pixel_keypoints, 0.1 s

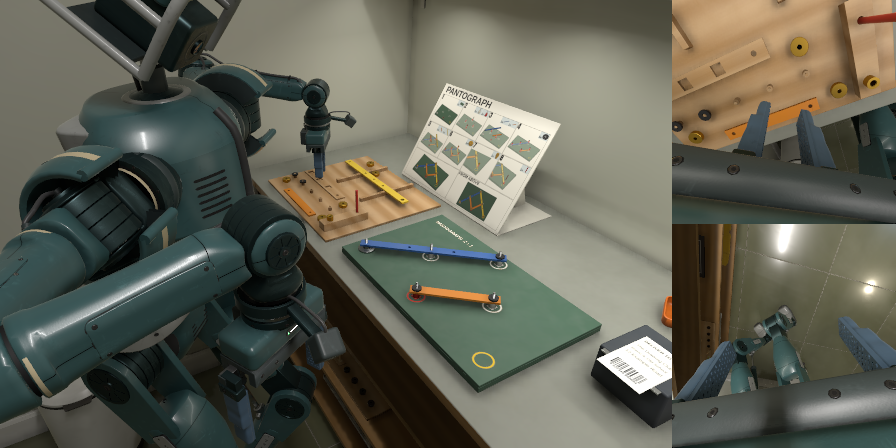R -60 188 554, 2 85 52, -58 44 -69, 110. L -42 -145 1328, 3 86 51, -13 51 -85, 30. Base. Camera 676, -3 -86 -52

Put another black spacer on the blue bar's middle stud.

R436626500 L472348539475414539475404538 B500500500
